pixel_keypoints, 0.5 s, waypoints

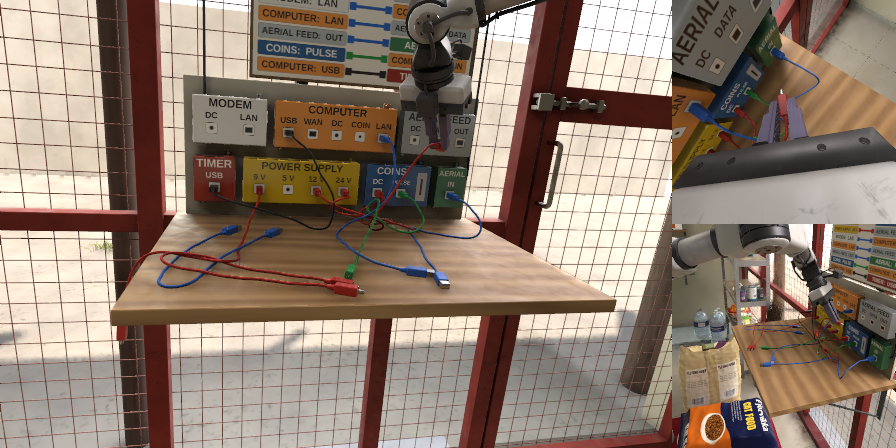R 191 -153 791, 23 71 66, 83 21 -52, 12. Base. Camera 231, 7 -96 -26

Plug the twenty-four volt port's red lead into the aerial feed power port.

R615288527585358541595358566 B500500500
